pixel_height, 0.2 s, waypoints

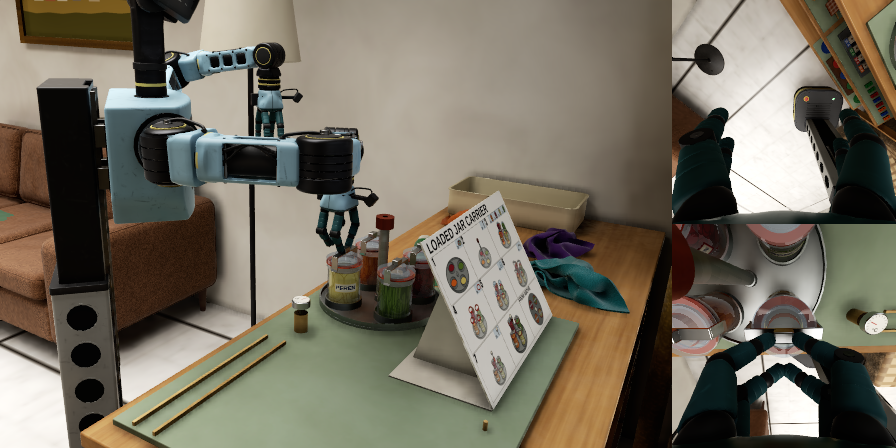R 17 455 1268, -1 100 -1, -52 -1 -85, 16, tips 18 -16 130, 19 16 131, -19 5 127, -19 -6 127. L -173 302 1663, 0 100 0, 31 0 -95, 112, tips 19 66 131, 19 -66 131, -19 -66 131, -19 66 131. Base. Camera 611, 1 31 95, 100 -3 0

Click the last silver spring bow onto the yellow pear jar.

R336241157500500500485t500508497i500487495m500493497r500507497 L268138309 B500500500
